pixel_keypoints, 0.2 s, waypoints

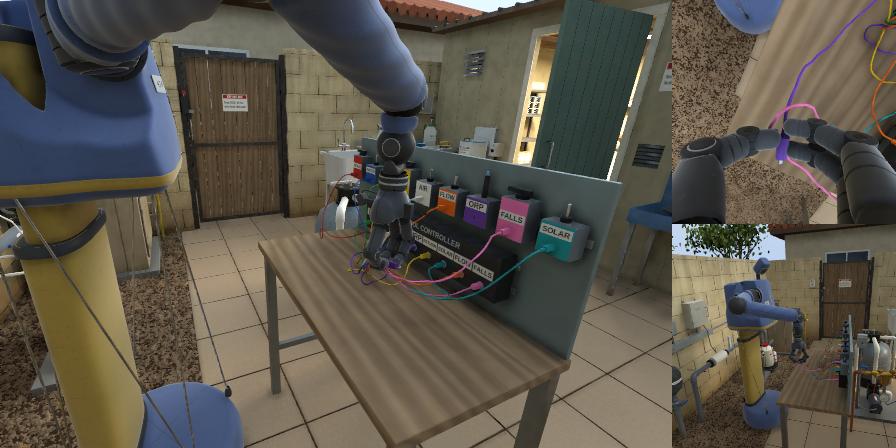R 114 93 760, -2 94 34, 65 -25 72, 4, tips 0 -15 158, 15 8 160, -15 13 161. Base. Camera 550, 2 -94 -33

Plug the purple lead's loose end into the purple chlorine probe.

R561460520557538521558534517t500519488i500484490m500482490 B500500500
